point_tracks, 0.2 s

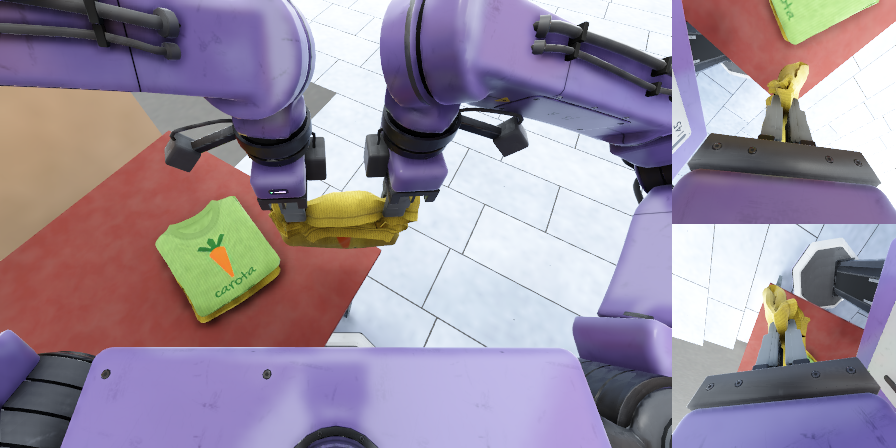R 79 -29 379, 1 47 88, 6 88 -47, 11. L -56 -22 377, 1 47 88, -5 -88 47, 11. Base. Head 0 62. Camera 588, 0 -47 -88
0: (412.8, 136.8, 0.273)
1: (390.2, 192.6, 0.386)
2: (393.6, 211.4, 0.371)
10: (277.4, 143.3, 0.271)
11: (294.3, 197.1, 0.384)
12: (293.9, 216.6, 0.369)
base: (0.000, 0.000, 0.000)
head: (0.001, 1.081)

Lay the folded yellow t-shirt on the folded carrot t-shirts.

0: (410.3, 135.9, 0.274)
1: (388.9, 192.9, 0.386)
2: (391.9, 209.7, 0.373)
10: (275.7, 141.7, 0.272)
11: (293.0, 197.3, 0.384)
12: (292.6, 214.1, 0.371)
base: (0.000, 0.000, 0.081)
head: (-0.001, 1.081)
